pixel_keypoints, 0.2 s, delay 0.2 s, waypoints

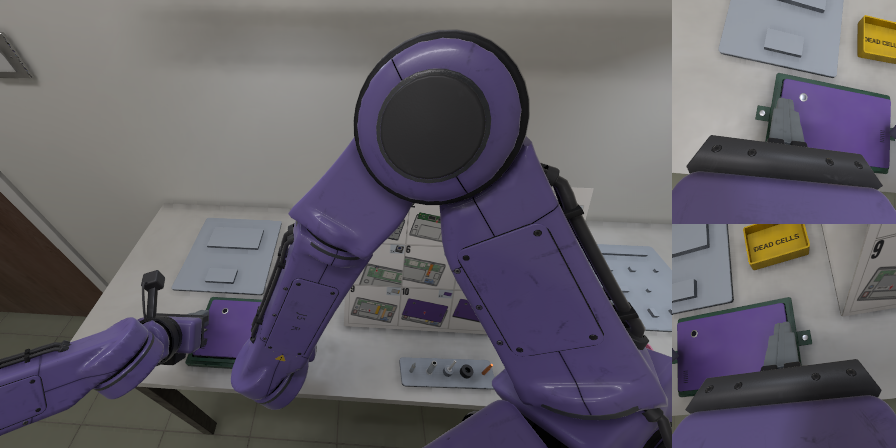R -77 191 585, 2 7 100, 100 6 -2, 0. L -260 183 592, 5 8 100, 100 3 -5, 0. Base. Head -26 46. Camera 600, 0 -70 -72

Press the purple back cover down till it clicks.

R437677508447647506457648506 L339667507380641506368640506 B500500500
